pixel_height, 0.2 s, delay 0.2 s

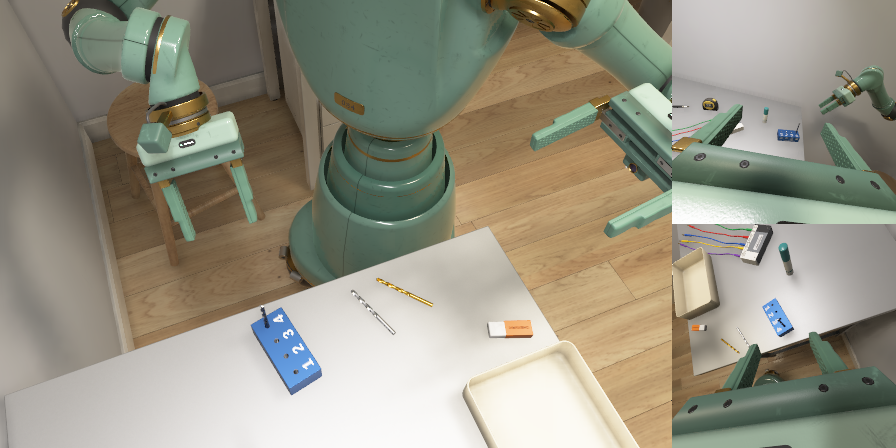R -153 605 393, 24 81 -54, -96 11 -25, 68. L 235 479 357, -90 12 -42, -43 1 91, 110. Camera 803, -1 84 54, 100 2 0

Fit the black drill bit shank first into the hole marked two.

R250264153521517516492 L578178324
